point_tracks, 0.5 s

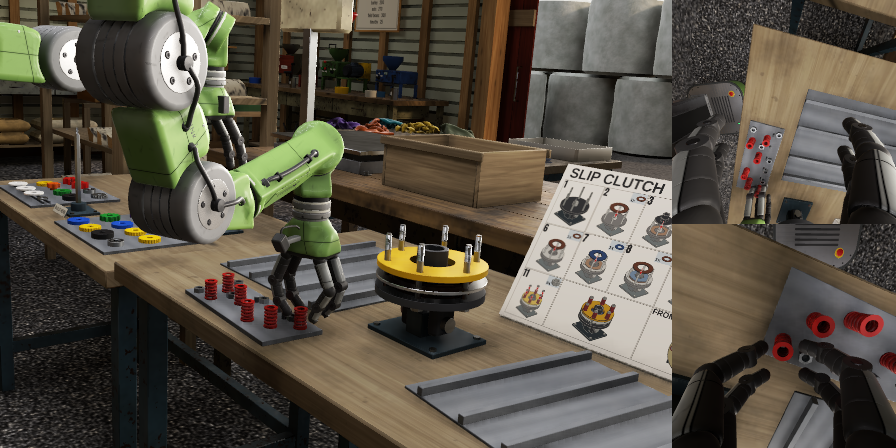R -47 135 1186, -6 97 22, -86 -16 49, 33, tips 18 -25 146, 18 24 146, -18 25 147, -18 -25 147. L -243 -110 1403, -6 97 22, 64 -13 75, 126, tips 19 74 147, 18 -74 147, -18 -74 146, -18 74 147. Base. Camera 1250, 6 -97 -22
0: (309.1, 234.4, 1.160)
1: (319.5, 310.9, 1.173)
2: (291.7, 303.8, 1.199)
3: (0.018, -0.025, 0.146)
4: (0.018, 0.024, 0.146)
5: (-0.018, 0.025, 0.147)
6: (-0.018, -0.025, 0.147)
10: (208.0, 100.8, 1.376)
11: (235.4, 162.3, 1.458)
12: (175.3, 168.0, 1.348)
13: (0.019, 0.074, 0.147)
14: (0.018, -0.074, 0.147)
15: (-0.018, -0.074, 0.146)
16: (-0.018, 0.074, 0.147)
base: (0.000, 0.000, 0.000)

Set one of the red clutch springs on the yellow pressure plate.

0: (309.3, 234.4, 1.160)
1: (315.6, 309.9, 1.177)
2: (295.8, 304.8, 1.196)
3: (0.018, -0.016, 0.146)
4: (0.018, 0.017, 0.146)
5: (-0.018, 0.016, 0.147)
6: (-0.018, -0.016, 0.147)
10: (207.9, 100.8, 1.376)
11: (235.3, 162.2, 1.458)
12: (175.3, 168.0, 1.348)
13: (0.018, 0.073, 0.148)
14: (0.018, -0.073, 0.147)
15: (-0.018, -0.075, 0.146)
16: (-0.018, 0.075, 0.146)
